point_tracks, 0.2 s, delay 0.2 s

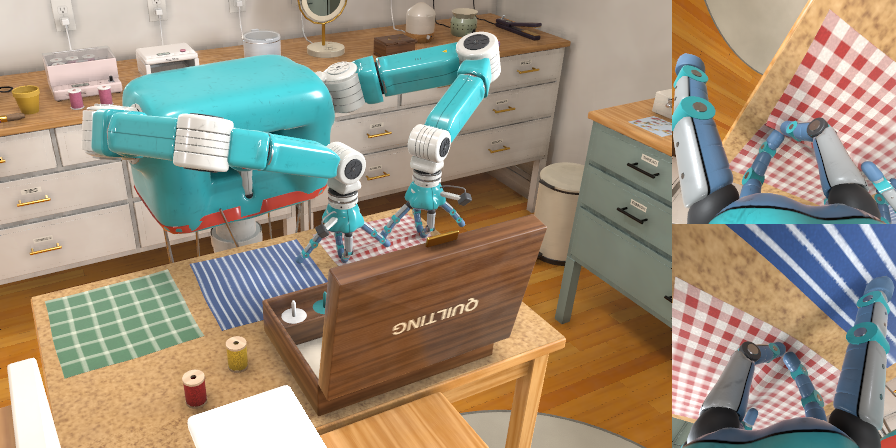R 15 66 1450, 1 86 51, -29 -48 83, 2, tips 0 -7 122, 94 0 111, 0 8 122, -96 0 109. L 191 20 1531, 0 87 50, 29 48 -83, 0, tips 0 4 120, 93 0 111, 0 -9 119, -92 0 111. Base. Camera 794, 0 -87 -50
0: (341.9, 204.4, 1.389)
1: (344.0, 257.6, 1.441)
2: (340.7, 252.1, 1.459)
3: (0.000, -0.007, 0.122)
4: (0.094, 0.000, 0.111)
5: (0.000, 0.008, 0.122)
6: (-0.096, 0.000, 0.109)
10: (425.3, 183.2, 1.471)
11: (423.4, 234.2, 1.523)
12: (419.8, 229.8, 1.540)
13: (0.000, 0.004, 0.120)
14: (0.093, 0.000, 0.111)
15: (0.000, -0.009, 0.119)
16: (-0.092, 0.000, 0.111)
base: (0.000, 0.000, 0.000)

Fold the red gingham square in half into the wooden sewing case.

0: (342.1, 205.1, 1.389)
1: (344.0, 258.0, 1.442)
2: (341.1, 253.0, 1.458)
3: (0.000, -0.008, 0.123)
4: (0.096, 0.000, 0.109)
5: (0.000, 0.004, 0.123)
6: (-0.097, 0.000, 0.109)
10: (425.4, 183.3, 1.471)
11: (423.5, 234.3, 1.523)
12: (419.9, 229.8, 1.539)
13: (0.000, -0.002, 0.116)
14: (0.084, 0.000, 0.117)
15: (0.000, 0.001, 0.114)
16: (-0.084, 0.000, 0.117)
